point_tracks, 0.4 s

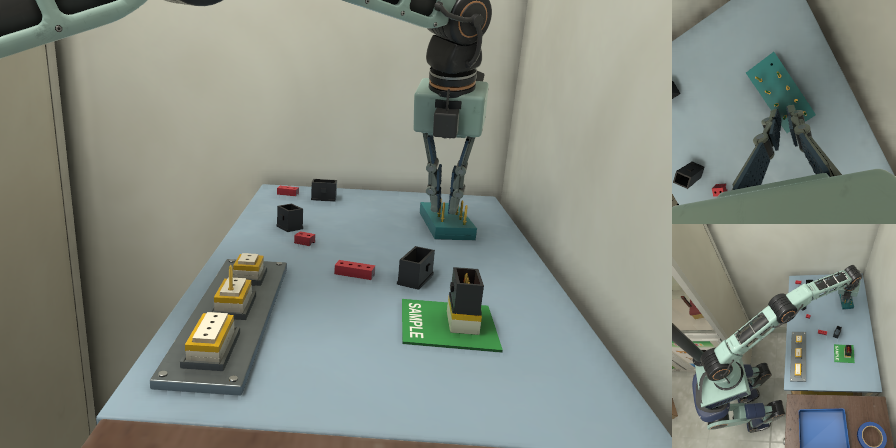R 170 -40 906, 5 82 57, 95 13 -27, 14. Base. Camera 301, 4 -95 -32
0: (448.4, 126.9, 0.838)
1: (433.1, 196.2, 0.911)
2: (455.0, 198.7, 0.902)
base: (0.000, 0.000, 0.000)

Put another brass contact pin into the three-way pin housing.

0: (448.3, 126.8, 0.838)
1: (437.7, 196.7, 0.909)
2: (450.5, 198.2, 0.904)
